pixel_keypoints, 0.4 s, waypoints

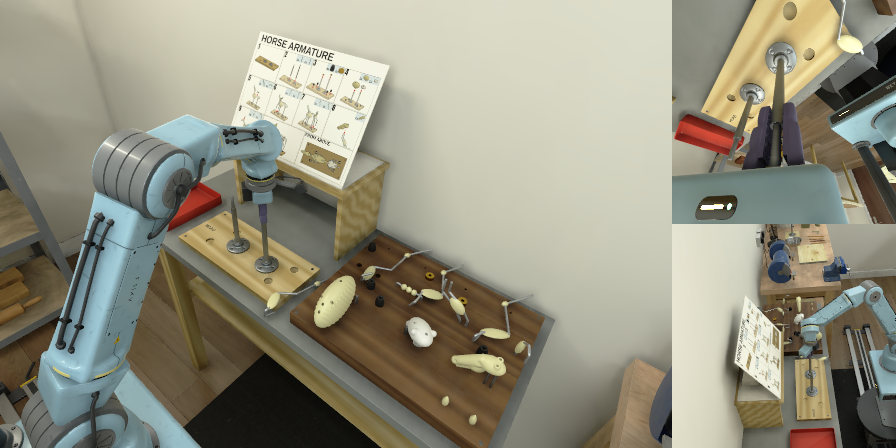R -174 -18 926, -6 79 61, 26 60 -75, 12. Base. Camera 714, 6 -79 -61

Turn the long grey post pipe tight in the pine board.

R422422501428484496423490507 B500500500
